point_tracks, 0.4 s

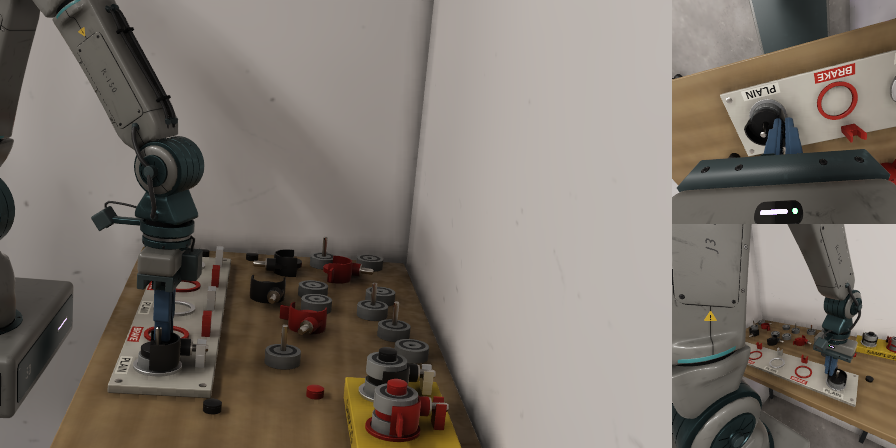R -230 141 1362, -8 96 26, 9 -25 96, 4. Camera 543, 8 -97 -24
0: (165.8, 242.7, 1.331)
1: (160.4, 332.1, 1.351)
2: (164.9, 325.9, 1.374)

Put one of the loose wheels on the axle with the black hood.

0: (166.2, 239.5, 1.330)
1: (159.8, 330.5, 1.344)
2: (166.5, 321.5, 1.378)
